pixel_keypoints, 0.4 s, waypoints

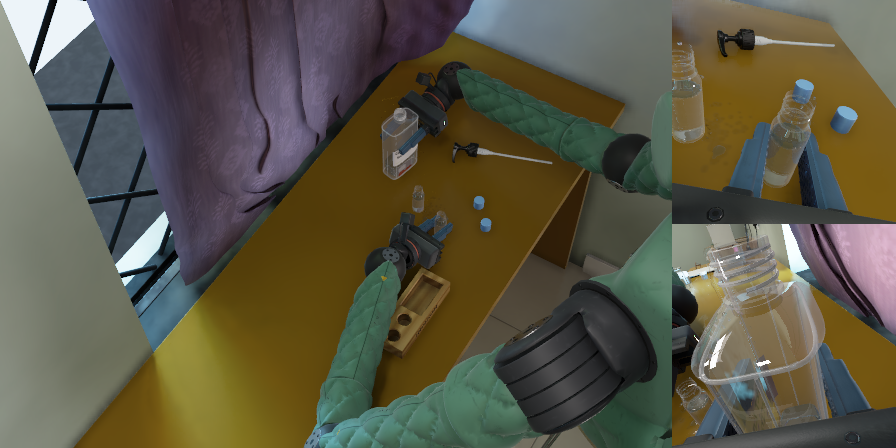R 134 -187 2257, -69 70 -18, -70 -57 44, 49. L 235 2 2214, 64 -43 64, 76 51 -40, 24. Base. Camera 1860, -5 -57 -82

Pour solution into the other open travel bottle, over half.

R592324501574397497540360504 L572536500608503502600496498 B500500500
